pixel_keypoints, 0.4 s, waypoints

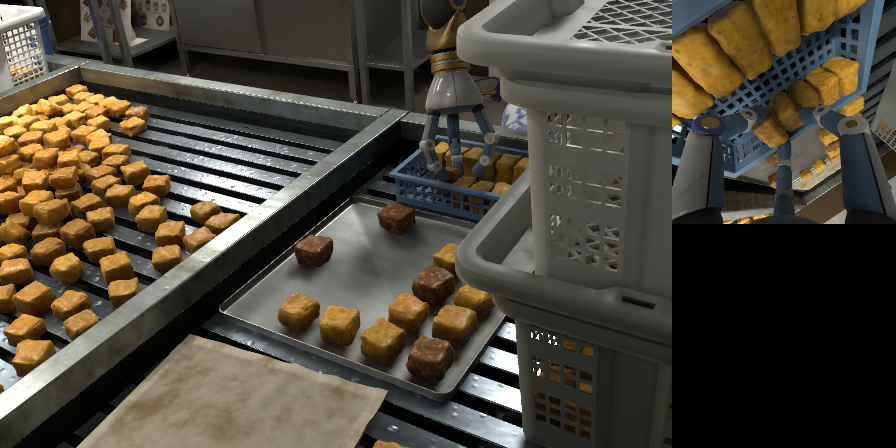R 193 -85 1140, 11 99 8, -7 9 -99, 45, tips 0 -32 146, 24 14 145, -26 16 146. Base. Camera 590, -10 -85 -51

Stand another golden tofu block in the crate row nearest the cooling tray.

R613302494617418498622419489t500496500i507504501m495502500 B500500500
